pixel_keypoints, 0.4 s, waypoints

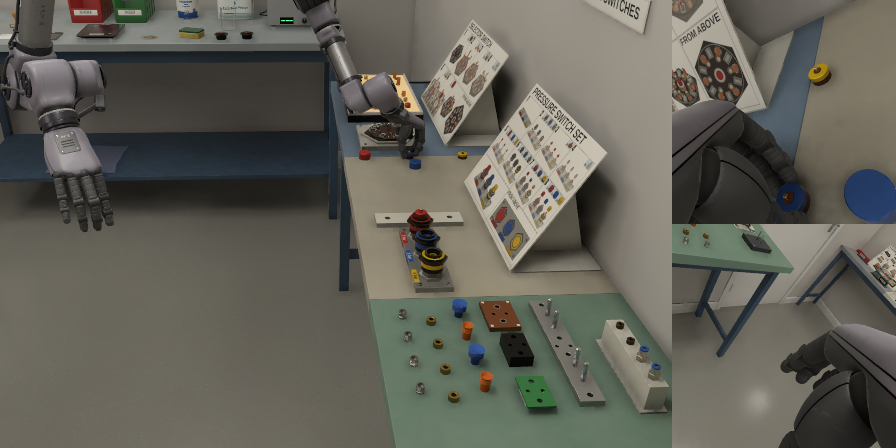R -421 -29 1208, -1 87 49, 55 41 -73, 96, tips 15 -12 123, 26 105 124, 5 106 125, -16 106 122, -40 102 103. L 203 -197 1933, -1 87 49, -77 30 -56, 21, tips 15 -27 125, 22 -64 125, 5 -62 126, -11 -40 66, -27 -37 59. Base. Camera 781, 1 -87 -49

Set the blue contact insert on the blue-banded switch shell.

R246377500248454500267494500t500500500i500500500m500500500r500500500l500500500 L576320488570385491576382485t501486497i500504498m500506497r500500497l500500497 B500500500
